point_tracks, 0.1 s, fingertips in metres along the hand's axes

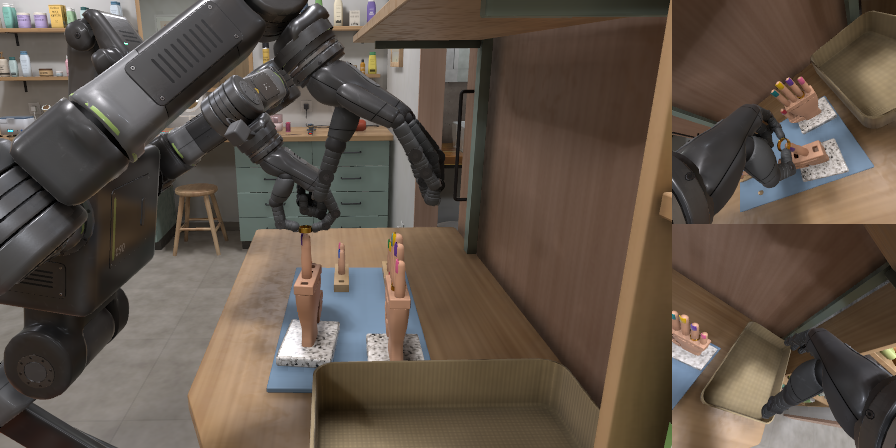R 42 -36 556, 1 96 29, 100 0 -5, 96, tips 15 -12 123, 21 106 124, 4 106 125, -13 107 122, -28 104 102. L -48 15 812, 0 96 29, -100 2 -5, 9, tips 18 -30 106, 18 -63 108, 6 -45 65, -10 -42 57, -22 -41 52. Camera 475, -1 -95 -30
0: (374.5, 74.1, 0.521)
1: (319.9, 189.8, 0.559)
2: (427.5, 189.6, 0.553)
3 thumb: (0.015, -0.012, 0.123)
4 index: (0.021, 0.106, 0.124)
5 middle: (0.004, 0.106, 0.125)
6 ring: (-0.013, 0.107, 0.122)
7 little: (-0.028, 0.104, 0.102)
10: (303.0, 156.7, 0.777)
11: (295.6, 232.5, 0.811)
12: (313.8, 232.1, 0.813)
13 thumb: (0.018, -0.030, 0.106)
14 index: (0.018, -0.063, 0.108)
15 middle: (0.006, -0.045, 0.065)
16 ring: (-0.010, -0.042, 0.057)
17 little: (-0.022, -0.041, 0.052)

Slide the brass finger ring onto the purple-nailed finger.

0: (374.5, 74.2, 0.521)
1: (319.9, 189.9, 0.559)
2: (427.5, 189.6, 0.553)
10: (303.3, 159.8, 0.778)
11: (298.6, 235.3, 0.813)
12: (311.3, 235.0, 0.814)
13 thumb: (0.017, -0.032, 0.105)
14 index: (0.019, -0.059, 0.106)
16 ring: (-0.011, -0.042, 0.057)
17 little: (-0.021, -0.041, 0.052)
